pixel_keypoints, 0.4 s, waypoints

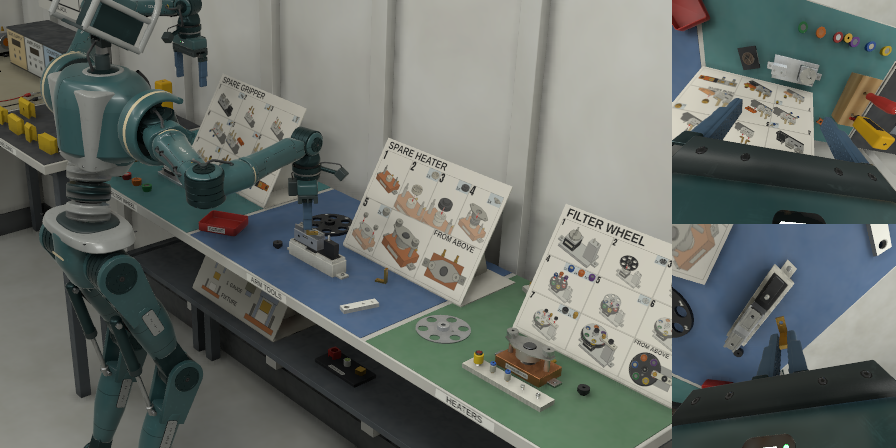R -69 -3 2545, 0 91 41, 6 41 -91, 11. L -411 -417 2996, -1 91 42, -64 -33 70, 110. Base. Camera 1193, 1 -91 -42

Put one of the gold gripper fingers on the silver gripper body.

R474410508477476506473481511 L354219500 B500500500
